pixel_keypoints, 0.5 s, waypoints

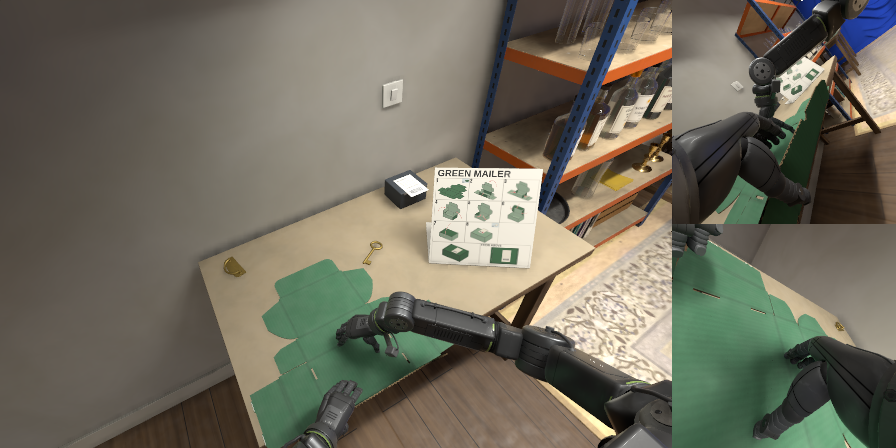R 59 321 942, 5 72 69, -97 -13 21, 81, tips 13 -10 103, 18 89 104, 3 90 105, -11 90 102, -24 88 86. L 32 404 779, 26 39 88, -37 89 -28, 70, tips 12 2 105, 18 -81 105, 3 -80 105, -10 -81 102, -23 -82 89. Base. Camera 1672, -8 -73 -68

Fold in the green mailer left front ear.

R521647509539688507506678507t500505501i500500500m499490503r500500500l500500500 L468761537476796526496732529t500500500i500500500m500500500r500500500l500500500 B500500500
